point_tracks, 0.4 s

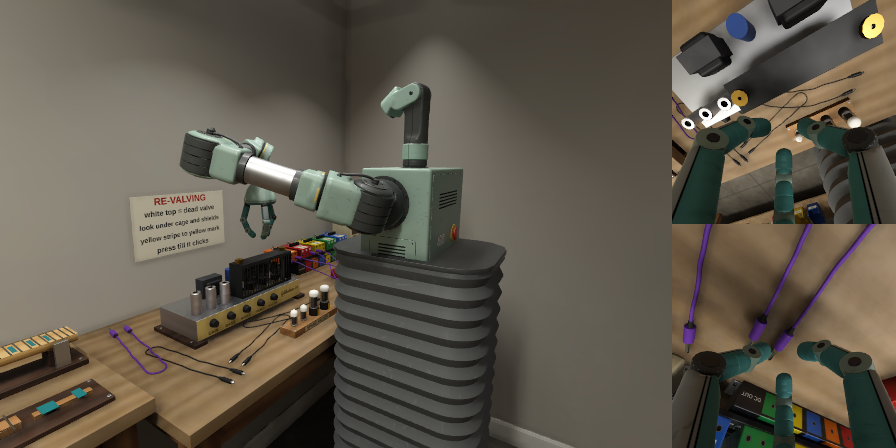R 144 134 1706, -21 94 28, -50 15 -86, 32, tips 0 -24 147, 21 12 147, -21 12 147. L -227 28 1083, -1 99 17, 52 -14 84, 31, tips 0 24 147, 20 -12 146, -20 -12 146. Base. Camera 482, 1 -98 -17
0: (371.3, 227.6, 1.673)
1: (367.5, 249.8, 1.729)
2: (362.9, 252.1, 1.684)
3: (0.000, -0.024, 0.147)
4: (0.021, 0.012, 0.147)
5: (-0.021, 0.012, 0.147)
10: (258.9, 192.5, 1.062)
11: (265.8, 230.8, 1.104)
12: (254.1, 233.6, 1.061)
13: (0.000, 0.024, 0.147)
14: (0.020, -0.012, 0.146)
15: (-0.020, -0.012, 0.146)
base: (0.000, 0.000, 0.000)

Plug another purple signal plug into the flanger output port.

0: (370.3, 236.0, 1.678)
1: (366.5, 257.8, 1.734)
2: (361.8, 260.4, 1.690)
3: (0.000, -0.024, 0.146)
4: (0.020, 0.012, 0.147)
10: (258.8, 192.5, 1.062)
11: (265.8, 230.8, 1.104)
12: (254.0, 233.6, 1.061)
14: (0.021, -0.012, 0.147)
15: (-0.021, -0.012, 0.147)
